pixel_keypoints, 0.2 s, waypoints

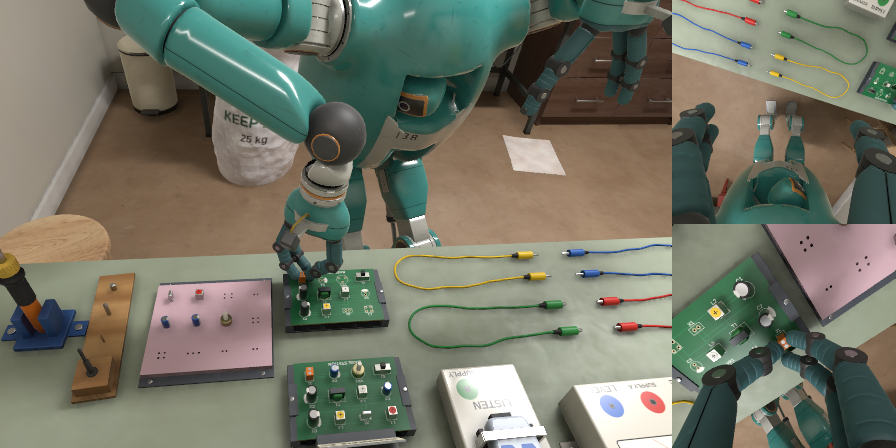R -46 67 672, -19 73 66, -89 -41 19, 0, tips 0 -9 146, 12 10 146, -12 4 145. L 310 -163 578, -7 73 68, -93 21 -32, 126, tips 0 75 145, 12 -74 147, -12 -74 147. Camera 547, 7 -73 -68

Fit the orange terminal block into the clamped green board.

R482478502t500503499i500495499m500501501
